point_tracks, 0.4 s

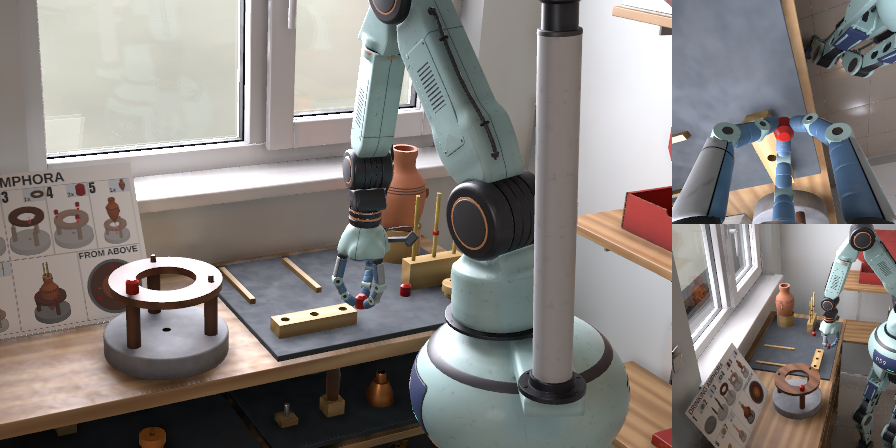R 47 138 1798, -3 94 34, -33 31 -89, 16, tips 0 -16 146, 14 8 146, -14 8 146. Base. Camera 830, 4 -94 -35
0: (363.3, 236.9, 1.757)
1: (363.5, 293.7, 1.814)
2: (357.5, 301.1, 1.782)
3: (0.000, -0.016, 0.146)
4: (0.014, 0.008, 0.146)
5: (-0.014, 0.008, 0.146)
base: (0.000, 0.000, 0.000)

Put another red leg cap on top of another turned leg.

0: (320.8, 213.2, 1.740)
1: (320.8, 272.8, 1.790)
2: (316.8, 276.9, 1.771)
3: (0.000, -0.003, 0.139)
4: (-0.003, -0.002, 0.136)
5: (0.003, -0.002, 0.135)
